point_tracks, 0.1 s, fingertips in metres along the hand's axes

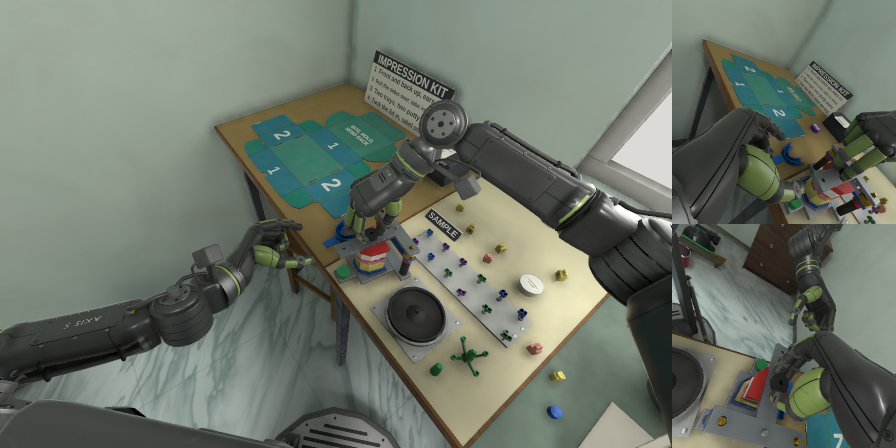R 66 16 554, 0 64 77, -95 24 -19, 18, tips 15 28 124, 25 61 125, 6 61 125, -10 43 56, -22 42 51. L -64 34 546, 88 -1 47, 33 73 -60, 41, tips 15 -9 125, 15 -85 125, 6 -44 75, -10 -40 66, -22 -39 60. Base. Camera 559, 0 -64 -77
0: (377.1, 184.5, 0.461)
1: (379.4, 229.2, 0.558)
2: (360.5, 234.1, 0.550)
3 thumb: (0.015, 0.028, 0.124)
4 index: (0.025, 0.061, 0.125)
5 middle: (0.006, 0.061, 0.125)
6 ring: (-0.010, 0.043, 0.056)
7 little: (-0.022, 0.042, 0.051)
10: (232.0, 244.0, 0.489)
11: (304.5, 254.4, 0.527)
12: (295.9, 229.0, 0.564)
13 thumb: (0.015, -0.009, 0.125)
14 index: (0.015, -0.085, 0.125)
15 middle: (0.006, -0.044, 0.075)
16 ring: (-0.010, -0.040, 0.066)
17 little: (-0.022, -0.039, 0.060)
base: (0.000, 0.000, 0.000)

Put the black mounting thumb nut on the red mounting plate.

0: (377.1, 184.4, 0.461)
1: (375.7, 230.1, 0.556)
2: (364.2, 233.1, 0.551)
3 thumb: (0.016, 0.040, 0.121)
4 index: (0.023, 0.054, 0.123)
5 middle: (0.006, 0.057, 0.123)
7 little: (-0.021, 0.042, 0.051)
10: (261.0, 262.4, 0.495)
11: (332.0, 263.0, 0.531)
12: (319.6, 238.0, 0.566)
13 thumb: (0.015, -0.008, 0.125)
15 middle: (0.006, -0.044, 0.074)
17 little: (-0.021, -0.039, 0.060)
